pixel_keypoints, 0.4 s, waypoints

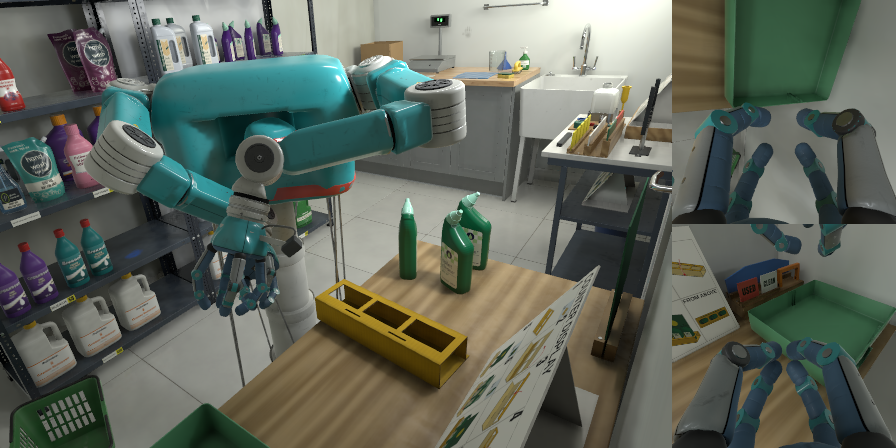R -138 133 769, 15 66 -74, -67 61 42, 11, tips 0 -12 123, 12 0 123, 0 12 123, -12 0 123. L -162 116 633, -24 97 -4, 34 5 -94, 34, tips 0 24 123, 24 0 123, 0 -24 123, -24 0 124. Base. Camera 666, -8 -89 -44

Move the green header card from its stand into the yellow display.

R420540501427602499415620502t500500500i500500500m500500500r501500500 L488467524481590544460578519t500500500i500500500m500500500r500500500 B500500500
